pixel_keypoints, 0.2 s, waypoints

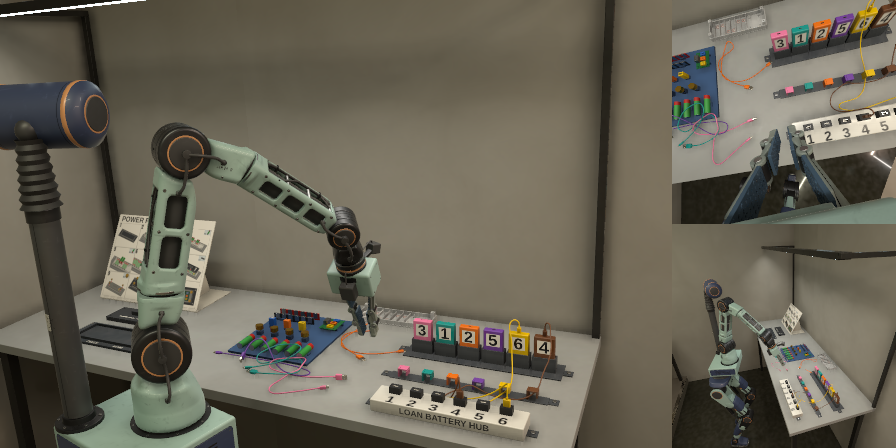R 70 228 1481, 21 78 59, 92 5 -39, 16. Base. Camera 1644, -6 -96 -26

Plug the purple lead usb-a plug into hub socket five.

R503575535503637526518640527 B500500500
